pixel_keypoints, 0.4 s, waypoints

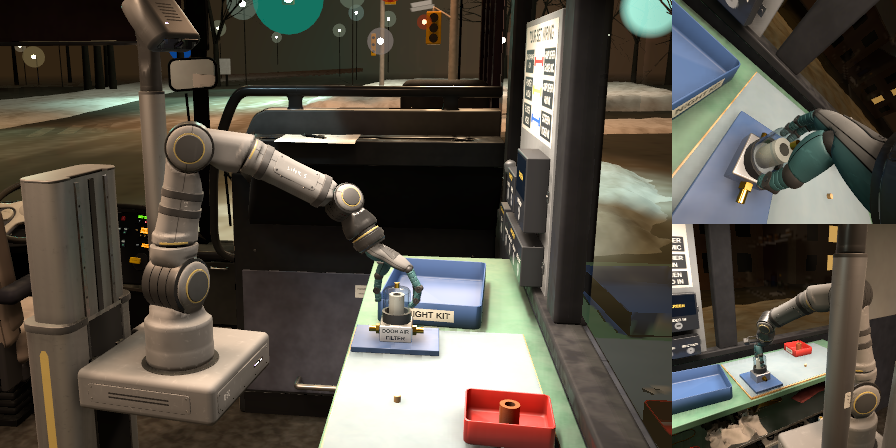R 118 148 1412, 0 98 22, 92 8 -37, 59, tips 13 3 105, 18 75 106, 3 75 105. Base. Camera 1424, 0 -97 -22

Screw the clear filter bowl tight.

R560522499541611483576608516t500500500i500500500m500500500 B500499500
